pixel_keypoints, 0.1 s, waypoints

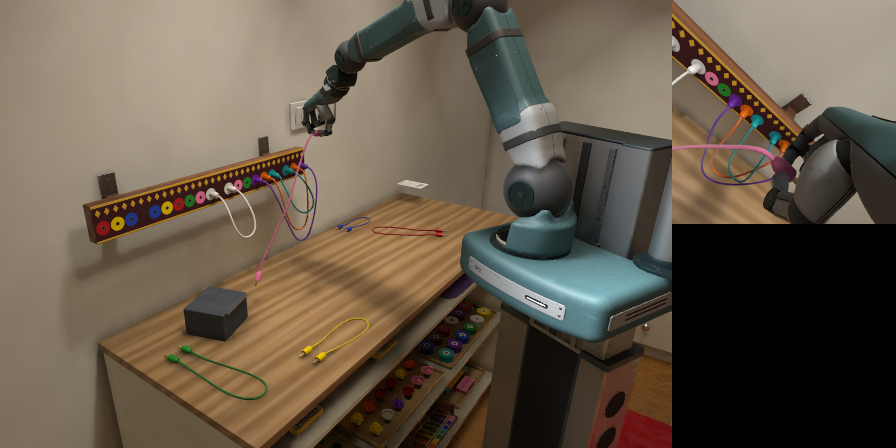R -44 -229 1312, 7 90 44, -73 -26 63, 3, tips 18 34 105, 18 59 108, 6 45 63. Base. Camera 1506, 0 -93 -37

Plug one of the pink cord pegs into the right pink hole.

R479301500484371502480369498t501509496i502490495m500500501 B500500571
